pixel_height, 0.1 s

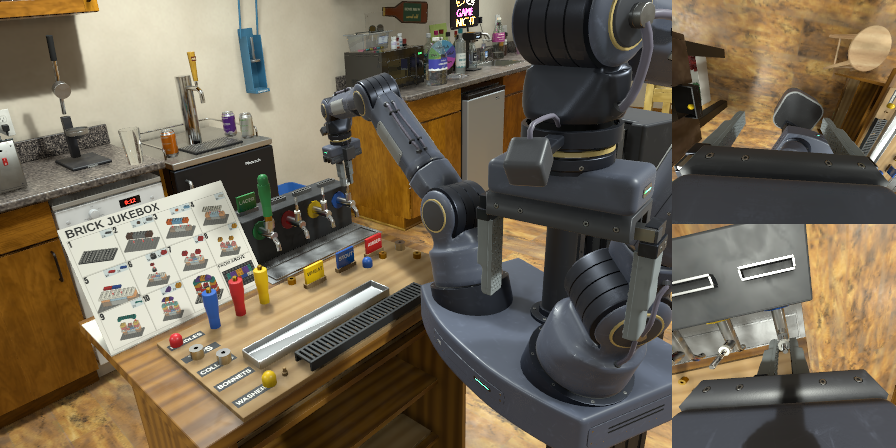R -10 498 1560, 6 100 5, 80 -8 59, 16. L 167 245 397, 0 100 0, -73 0 69, 110. Base. Camera 674, -3 38 93, 100 8 0

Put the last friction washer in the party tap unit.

R345181172499500501494 L556297429
